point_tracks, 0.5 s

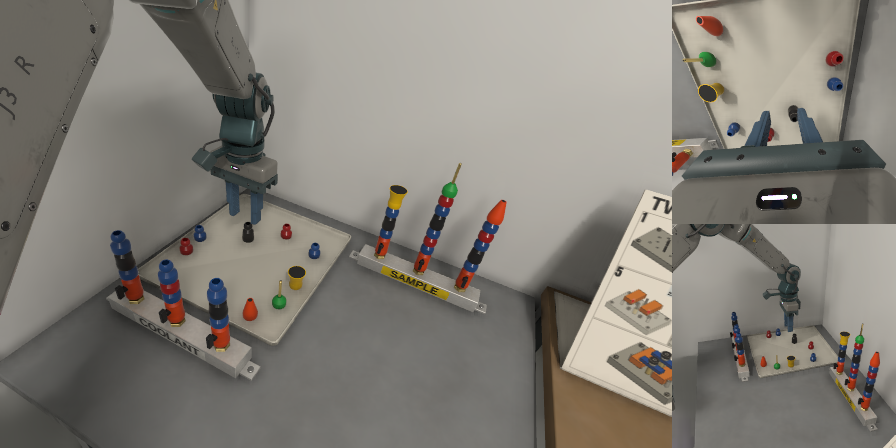R -174 -22 682, -13 80 59, -90 -34 26, 38. Base. Camera 1335, 14 -79 -60
0: (242.7, 154.6, 0.611)
1: (256.9, 216.8, 0.674)
2: (231.5, 206.6, 0.689)
base: (0.000, 0.000, 0.000)

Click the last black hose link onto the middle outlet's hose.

0: (245.6, 161.7, 0.659)
1: (258.7, 218.9, 0.723)
2: (234.9, 209.2, 0.738)
